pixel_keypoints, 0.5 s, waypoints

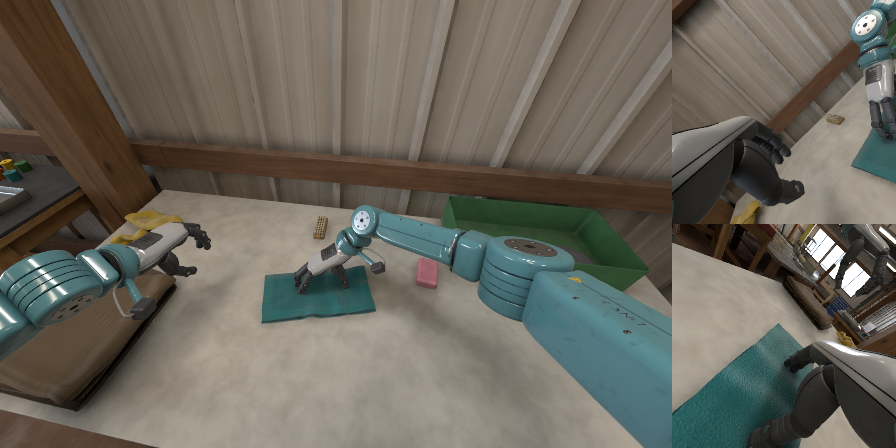R -31 159 662, -3 74 67, -99 7 -12, 96, tips 18 -9 122, 21 106 124, 4 106 125. L -282 67 528, 10 42 90, -23 89 -39, 38, tips 15 -21 125, 21 -73 125, 4 -73 125. Base. Head -5 42. Camera 580, 0 -74 -67

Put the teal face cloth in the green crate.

R487537482509582484464588484t499498501i500501500m501500500 L318514500356566503366530498t500500500i500500500m500500500 B500500500
